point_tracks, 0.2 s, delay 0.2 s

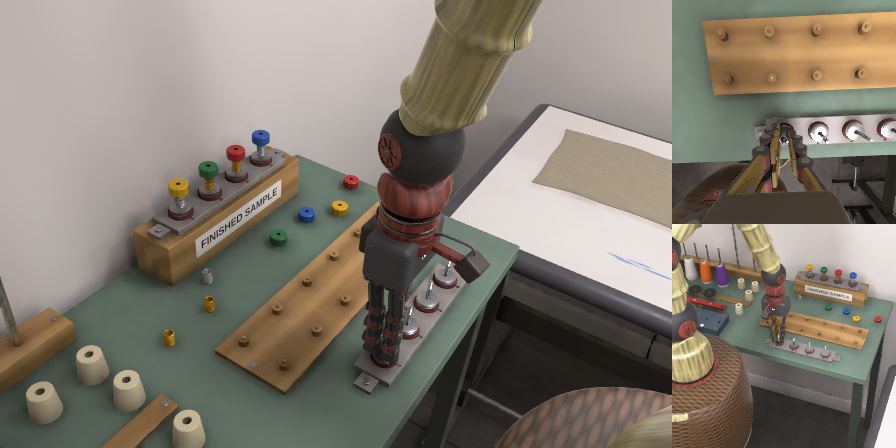R 62 142 779, -7 79 61, 54 -48 69, 12. Camera 623, 7 -79 -60
0: (399.0, 264.8, 0.706)
1: (379.4, 345.9, 0.768)
2: (391.9, 330.4, 0.789)

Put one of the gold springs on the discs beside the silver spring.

0: (399.0, 265.0, 0.706)
1: (376.4, 349.8, 0.762)
2: (394.9, 327.1, 0.794)
